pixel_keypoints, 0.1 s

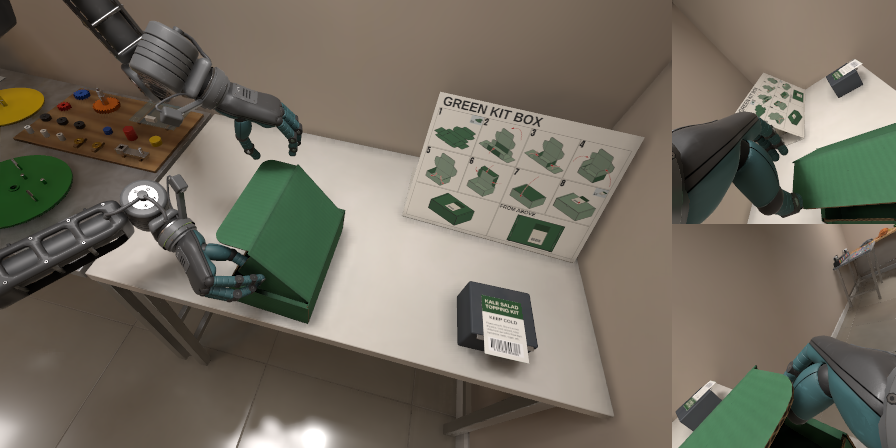R -139 93 581, 87 25 42, 7 79 -61, 0, tips 17 37 123, 21 50 125, 4 50 124, -12 49 120. L -118 -139 631, 11 51 85, -99 14 5, 54, tips 15 -13 124, 21 -81 125, 4 -81 125, -12 -81 122. Base. Camera 1455, 7 -61 -79

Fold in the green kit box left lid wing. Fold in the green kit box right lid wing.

R348558503420571506419586506t497522490i497480490m500499500r500500500 L428328462413406462456413469t500500500i500500500m500499500r500501500
